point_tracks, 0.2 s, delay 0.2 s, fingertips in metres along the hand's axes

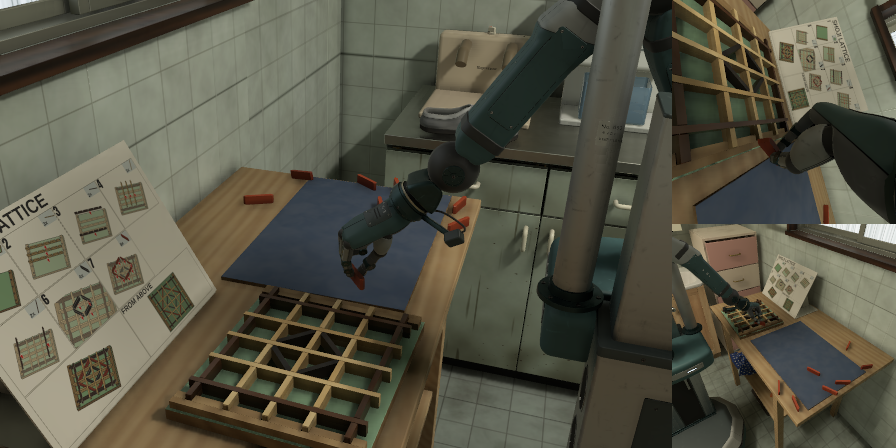R 33 74 1120, -16 69 71, -97 4 -26, 0, tips 16 38 124, 16 56 126, 5 42 63. Base. Camera 662, 1 -89 -45
0: (369.7, 217.4, 1.035)
1: (361.1, 268.3, 1.123)
2: (349.3, 269.0, 1.118)
3 thumb: (0.016, 0.038, 0.124)
4 index: (0.016, 0.056, 0.126)
5 middle: (0.005, 0.042, 0.063)
base: (0.000, 0.000, 0.000)

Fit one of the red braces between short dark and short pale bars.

0: (369.3, 218.6, 1.032)
1: (360.9, 269.2, 1.121)
2: (349.0, 270.0, 1.115)
3 thumb: (0.016, 0.048, 0.121)
4 index: (0.018, 0.045, 0.122)
base: (-0.030, -0.002, 0.114)
